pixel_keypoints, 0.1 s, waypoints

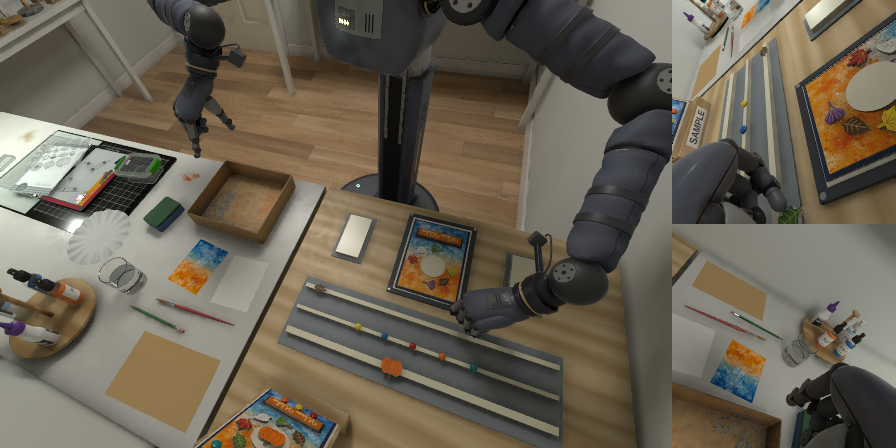R -285 -197 726, 11 55 83, -60 70 -38, 65, tips 15 -8 124, 15 99 126, 6 44 74, -10 40 66, -21 39 59. L 281 200 646, 8 66 75, 99 4 -14, 6, tips 18 -31 107, 18 -60 108, 6 -43 69, -10 -40 61, -21 -39 55. Base. Camera 705, -11 -55 -83

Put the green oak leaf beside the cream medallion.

R351303501391355502362390498t500501500i500504499m500500499r500500499l500500500 L611553573607598566598601559t500496498i501505498m500500497r500499498l500499498 B500500500
